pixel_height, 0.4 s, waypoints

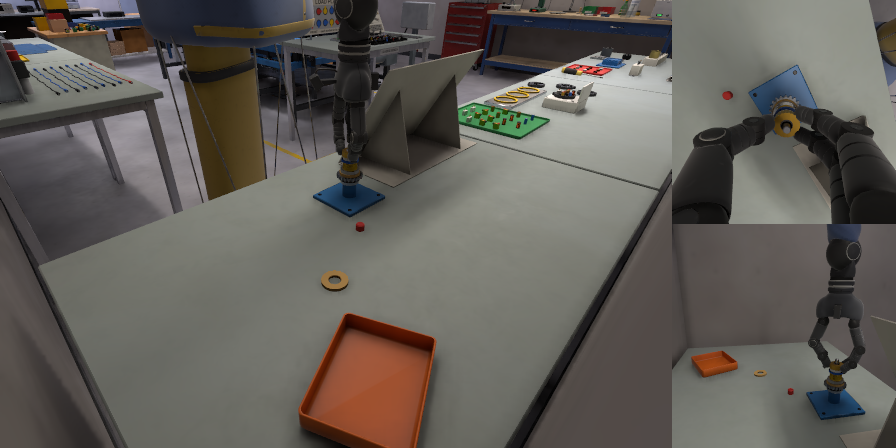R 32 302 744, -1 100 0, -22 -1 97, 23, tips 0 -23 176, 15 23 178, -15 24 178. Base. Camera 425, 0 55 83, 100 0 0

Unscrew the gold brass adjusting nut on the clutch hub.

R351147124500410499485t500526488i500478492m500477491 B500500500
